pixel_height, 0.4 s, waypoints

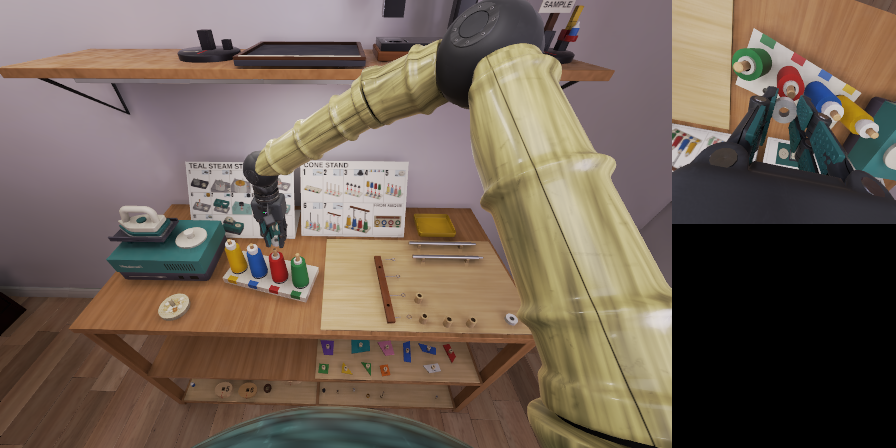R -181 543 556, 0 100 -1, -100 0 8, 27. Base. Camera 743, 0 66 75, 100 0 0

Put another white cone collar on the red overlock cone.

R273243191500498500491 B500500499
